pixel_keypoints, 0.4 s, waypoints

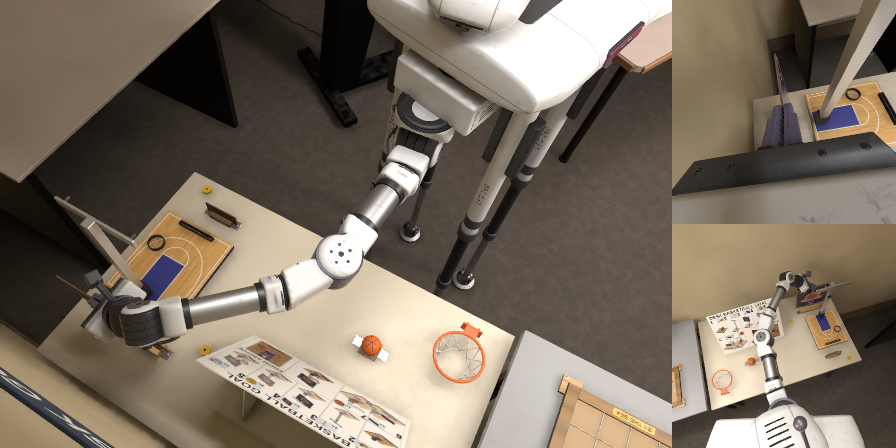R -481 155 1012, -69 -6 72, 50 -76 41, 3. Base. Camera 1220, 2 -51 -86

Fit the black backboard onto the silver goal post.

R302595369272585381277574380 B500500500
